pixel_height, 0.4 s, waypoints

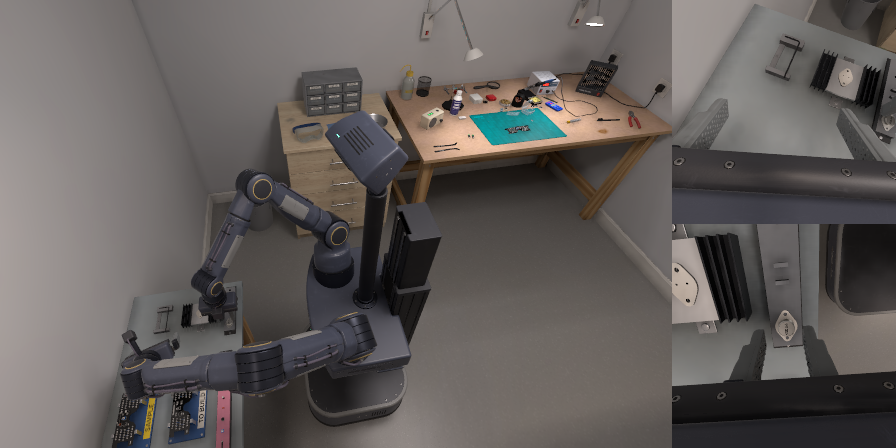R -378 1096 535, 0 100 0, 98 0 18, 36. L -532 998 397, -34 70 63, 88 0 47, 110. Base. Camera 1150, 0 75 66, 100 0 0

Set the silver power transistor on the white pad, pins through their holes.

R228320029500500500500 L154345152500500500500 B500500500
